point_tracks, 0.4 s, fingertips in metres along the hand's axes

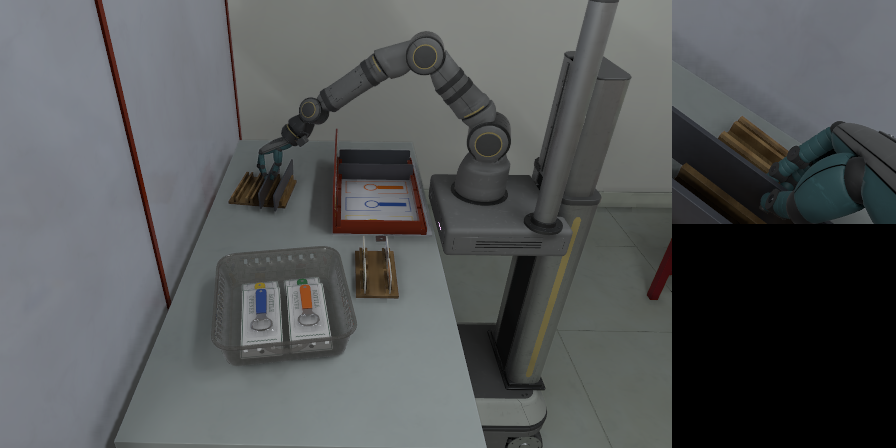R -182 -131 1414, -10 92 38, -98 -15 10, 0, tips 13 33 105, 21 45 106, 6 46 105. Base. Camera 731, 0 -83 -55
0: (270.9, 131.5, 1.368)
1: (272.0, 175.4, 1.413)
2: (264.9, 174.3, 1.415)
3 thumb: (0.013, 0.033, 0.105)
4 index: (0.021, 0.045, 0.106)
5 middle: (0.006, 0.046, 0.105)
base: (0.000, 0.000, 0.000)

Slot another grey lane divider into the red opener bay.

0: (282.7, 100.6, 1.321)
1: (285.6, 146.9, 1.366)
2: (277.7, 146.6, 1.364)
3 thumb: (0.014, 0.044, 0.101)
4 index: (0.019, 0.040, 0.104)
5 middle: (0.005, 0.043, 0.104)
